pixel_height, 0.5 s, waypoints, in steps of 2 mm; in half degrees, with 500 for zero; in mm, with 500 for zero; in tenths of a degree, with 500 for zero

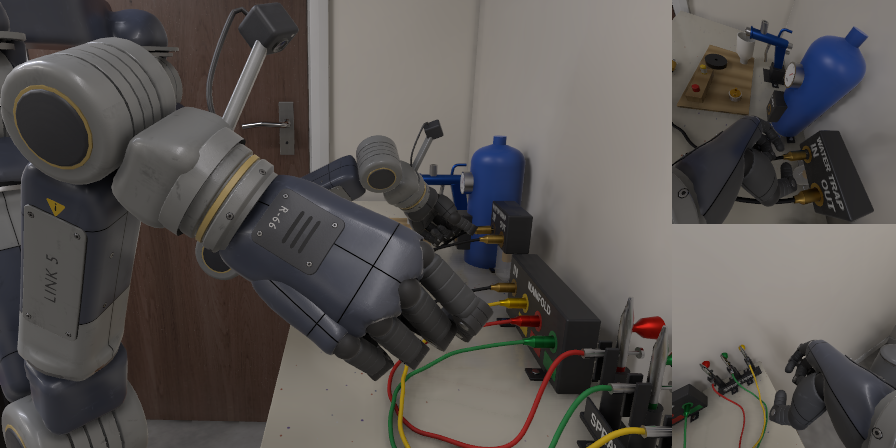R 60 159 311, 53 71 47, 66 0 -75, 16, tips 17 25 106, 17 69 107, 6 43 74, -10 40 66, -21 40 59. L 240 286 867, 81 57 -18, 1 -31 -95, 9, tips 18 -30 106, 18 -64 108, 7 -44 74, -10 -40 65, -21 -39 59. Base. Camera 1179, 0 29 96, 100 0 0

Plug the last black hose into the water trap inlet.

R426315510500500500501t500500500i500500500m500500499r500500499l500500500 L472234446500500500499t500500500i500500500m499500501r500500503l500500500
